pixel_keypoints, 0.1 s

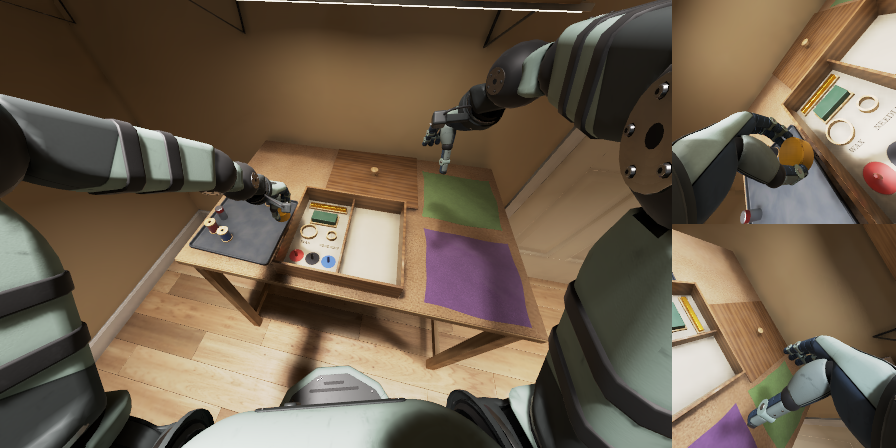R 210 -147 475, 0 63 78, -6 -78 63, 81, tips 13 -10 103, 18 89 104, 3 90 105, -11 90 102. L -147 -37 602, -1 63 77, -21 75 -62, 37, tips 13 -14 105, 21 -63 105, 5 -64 105, -8 -35 48. Base. Head -3 51. Camera 577, 0 -63 -78

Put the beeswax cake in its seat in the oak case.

R621304498 L457425530461486534466469518t502479495i498512497m501510497r500500500 B500500500
